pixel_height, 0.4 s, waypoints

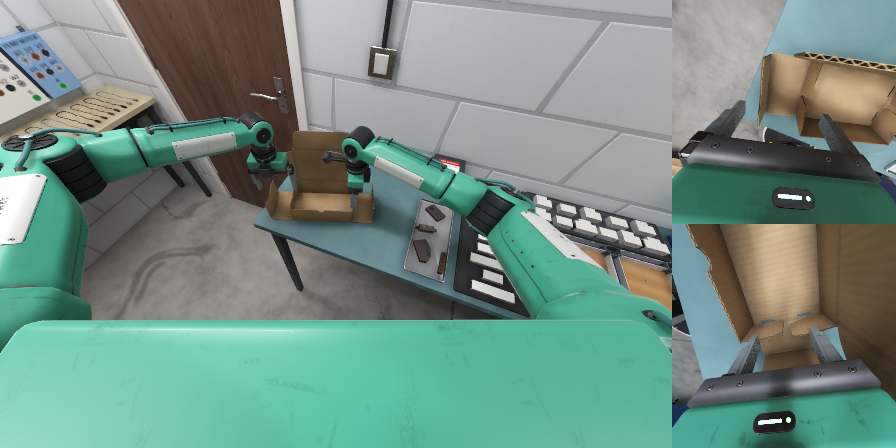R 62 591 517, 0 100 0, 6 0 100, 74. L -199 558 530, 5 100 -1, 100 -5 -5, 110. Base. Head 0 56. Camera 671, 0 83 56, 100 0 0

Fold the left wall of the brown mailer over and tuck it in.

R352196072500500500500 L280195058500499500500 B500500500 E500500
